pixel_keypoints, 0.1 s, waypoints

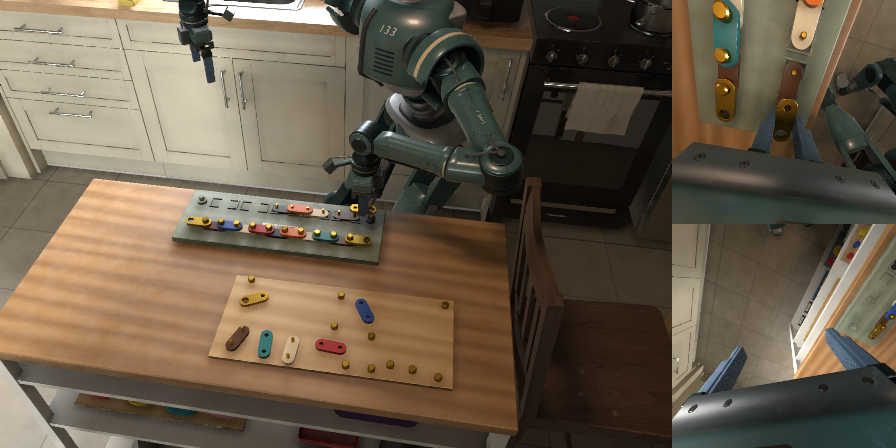R -345 -408 1509, 0 71 71, 46 63 -63, 110. L 68 -42 1433, 0 71 70, 16 -69 70, 25. Base. Camera 1043, 0 -71 -71

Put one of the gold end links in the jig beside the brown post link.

L528421502526472496526480508
